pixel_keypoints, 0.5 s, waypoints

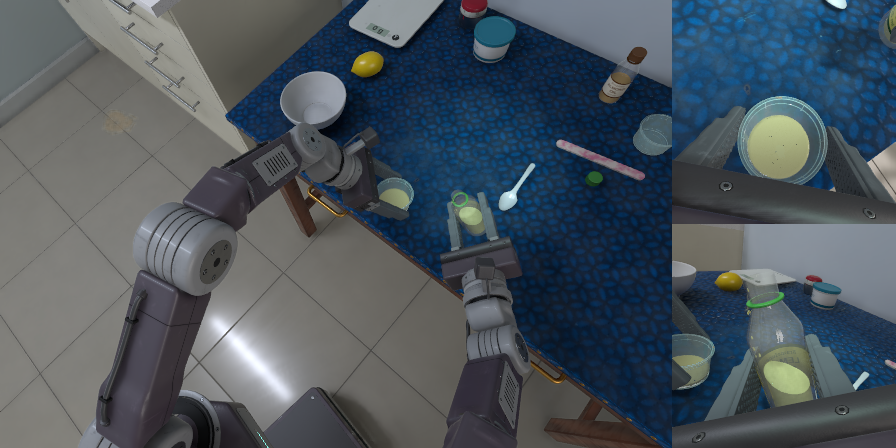R 233 -32 722, 3 -81 59, 86 -28 -43, 42. L 124 -58 827, 70 24 67, 10 90 -42, 76. Camera 774, -12 -41 -91

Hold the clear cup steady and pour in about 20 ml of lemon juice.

R643582535610498516641491543 L520428500564486502556428499
